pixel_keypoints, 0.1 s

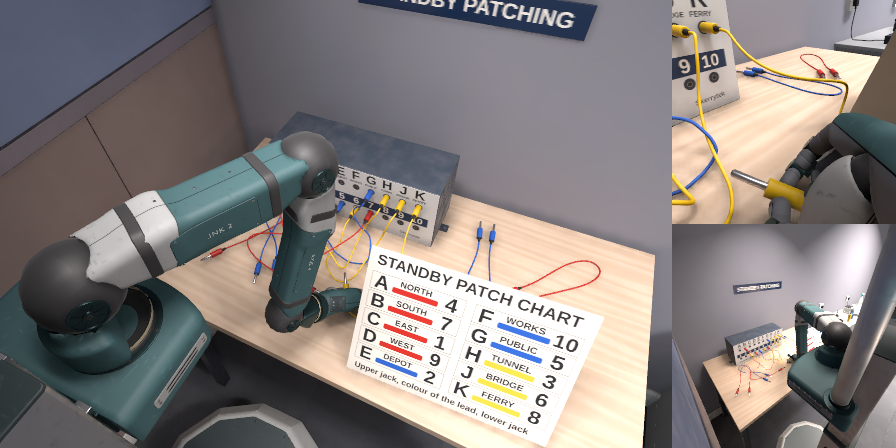R 27 164 1091, 9 -2 100, 100 3 -9, 2, tips 17 34 106, 19 57 107, 6 45 63. Base. Camera 963, -5 -65 -76

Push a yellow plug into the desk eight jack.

R513593481509582483515583484t502510495i502489494m500500499 B500500500
